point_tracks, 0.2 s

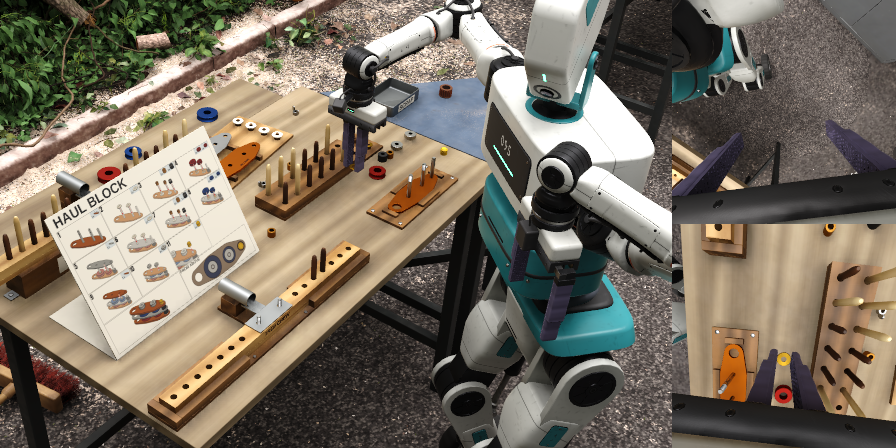R 41 -140 2165, -4 79 61, -78 -41 47, 21. L 311 124 1493, -5 79 61, 21 61 -77, 128. Base. Camera 1319, 5 -79 -61
0: (355.8, 117.5, 2.091)
1: (359.8, 165.6, 2.155)
2: (345.9, 158.8, 2.175)
10: (545.3, 242.6, 1.420)
11: (549.3, 333.9, 1.436)
12: (515.0, 271.3, 1.550)
base: (0.000, 0.000, 0.000)

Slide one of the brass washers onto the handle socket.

0: (346.0, 128.1, 2.041)
1: (348.9, 176.8, 2.106)
2: (336.5, 170.5, 2.123)
10: (545.3, 242.6, 1.420)
11: (549.2, 334.0, 1.436)
12: (514.9, 271.3, 1.550)
